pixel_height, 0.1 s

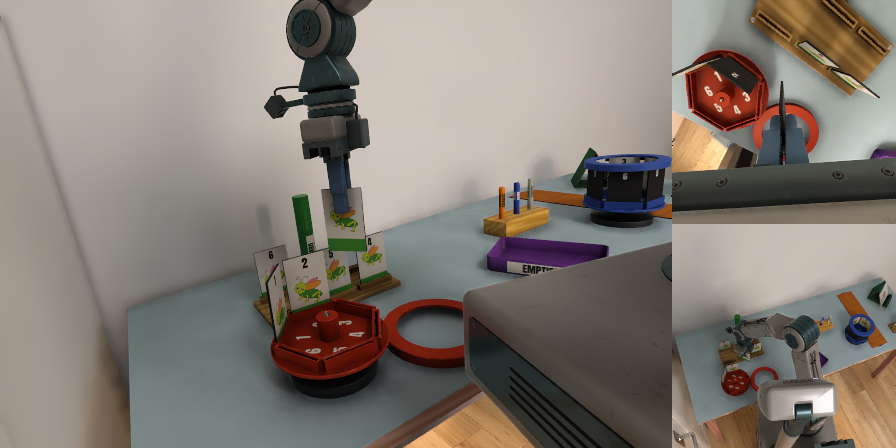R -5 118 518, 0 100 1, 36 -1 93, 3. Camera 311, -3 27 96, 99 12 0

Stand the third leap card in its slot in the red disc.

R344228167500522500497
